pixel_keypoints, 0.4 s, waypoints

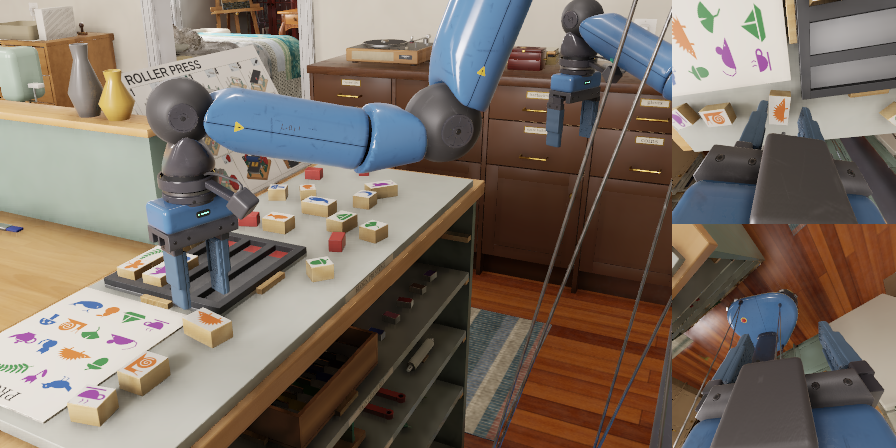R 464 -175 1348, 3 93 37, 81 -24 54, 94. L -167 81 844, 3 93 38, 74 -27 62, 45. Base. Camera 456, -3 -93 -37

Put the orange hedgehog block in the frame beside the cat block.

R738276500 L358471487388594490346623484 B500500500
